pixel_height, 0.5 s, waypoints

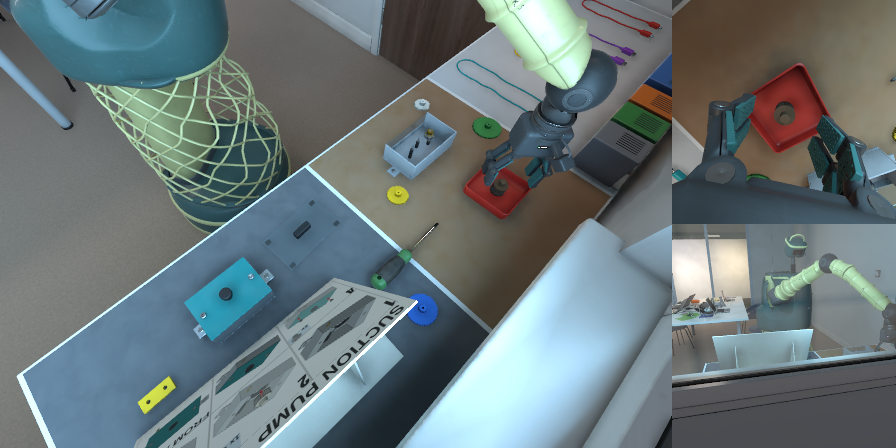R 363 577 418, 0 100 0, -100 0 6, 80. Camera 645, -1 89 46, 100 1 0

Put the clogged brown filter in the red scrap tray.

R529147152500500500500
